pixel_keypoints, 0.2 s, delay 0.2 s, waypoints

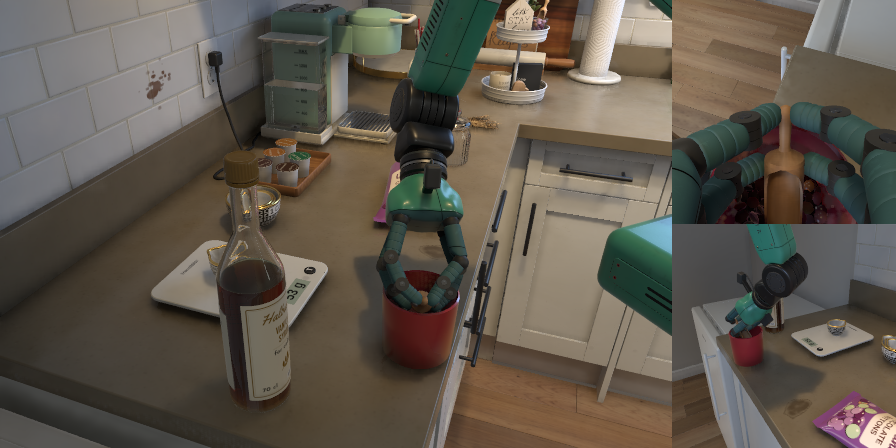R 103 87 673, -5 94 -32, -100 -5 1, 4, tips 18 -8 146, 18 11 146, -18 18 146, -18 -18 146. Camera 1419, 0 -87 -49

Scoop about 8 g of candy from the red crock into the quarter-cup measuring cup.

R585469505594610505578609505t500509496i500486494m500484493r500515494
